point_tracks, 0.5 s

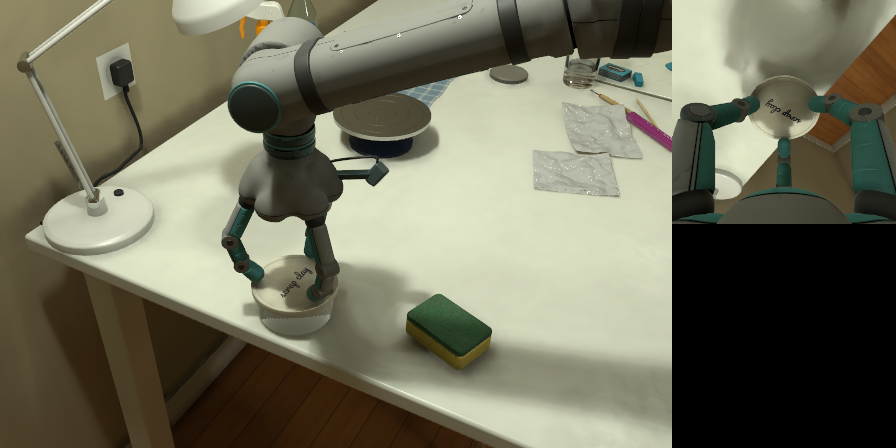R -54 57 909, -1 81 59, -44 53 -73, 77, tips 0 -48 178, 42 24 178, -42 24 178. Camera 660, 0 -81 -59
0: (290.3, 190.0, 0.838)
1: (310.5, 246.5, 0.944)
2: (274.5, 289.6, 0.874)
3: (0.000, -0.048, 0.178)
4: (0.042, 0.024, 0.178)
5: (-0.042, 0.024, 0.178)

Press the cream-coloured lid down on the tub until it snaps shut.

0: (290.3, 194.7, 0.842)
1: (310.9, 249.8, 0.949)
2: (274.0, 294.4, 0.877)
3: (0.000, -0.050, 0.179)
4: (0.043, 0.025, 0.179)
5: (-0.043, 0.024, 0.179)
